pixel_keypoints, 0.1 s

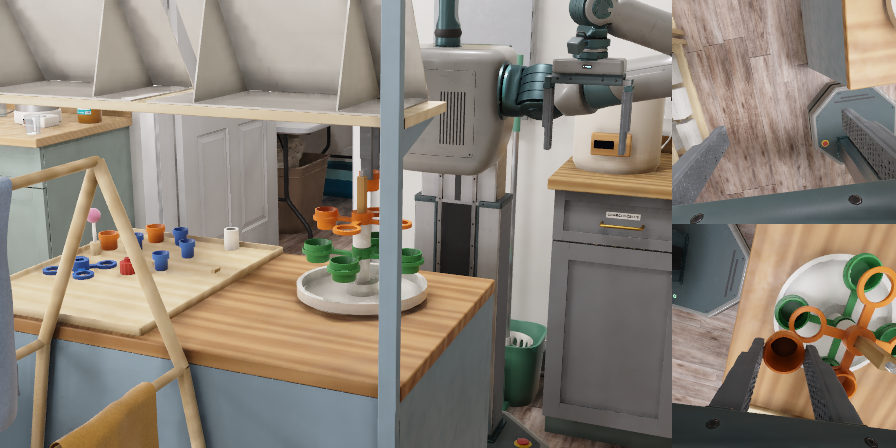R 70 -108 1905, 1 96 27, -28 26 -93, 45. L 475 -150 1784, 1 97 26, -91 -10 40, 128. Base. Camera 618, 0 -97 -26

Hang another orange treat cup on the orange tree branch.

R550339468551424466548433469 L749288500 B500500500
